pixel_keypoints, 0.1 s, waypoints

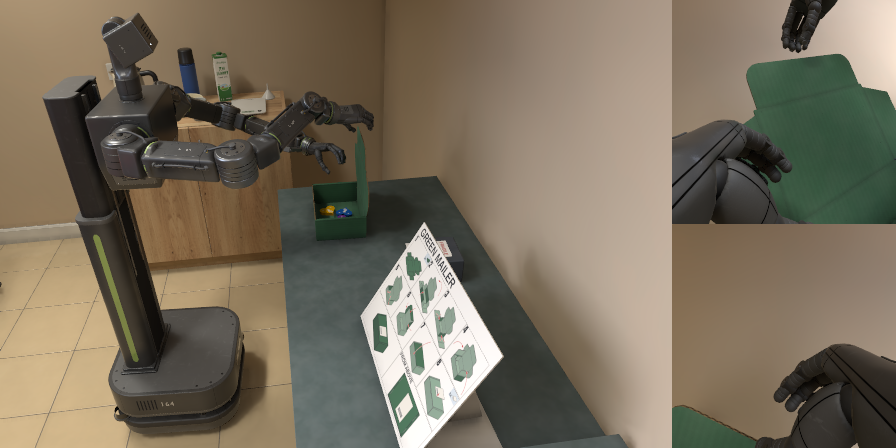R 72 -293 1556, 37 42 83, 89 -42 -18, 32, tips 13 17 104, 17 61 105, 3 62 105, -10 62 102, -23 64 92. L -7 -195 1759, 48 85 -19, -70 51 50, 44, tips 13 -11 105, 18 -67 105, 3 -67 106, -11 -68 102, -23 -70 92. Base. Camera 1662, -3 -85 -53

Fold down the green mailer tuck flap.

R509319502516360501530351502t500505500i500495500m500495500r500495500l500495500 L480372500491421498502408501t500501500i500501500m500500500r500500500l500500500 B500500500
